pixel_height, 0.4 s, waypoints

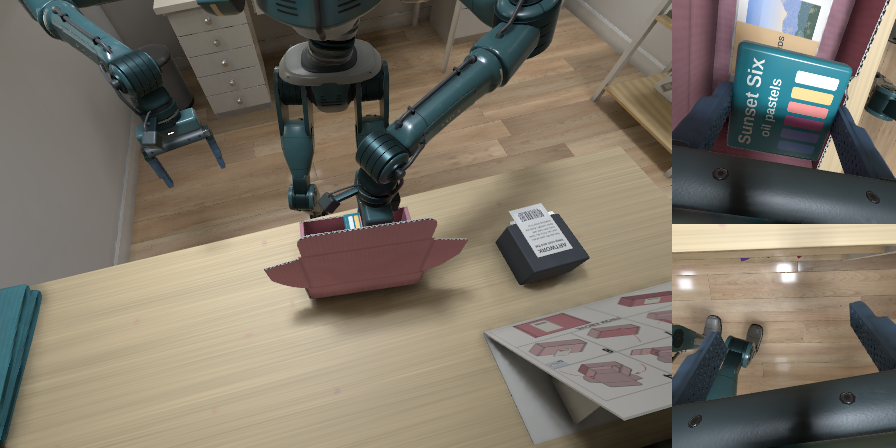R -338 526 450, 8 98 -20, -91 -1 -41, 103. L 24 575 324, -9 100 -1, -14 -1 99, 79. Base. Camera 697, -6 86 50, 100 7 0

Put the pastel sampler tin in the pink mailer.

R194170172 L358232122499500500490 B500500500
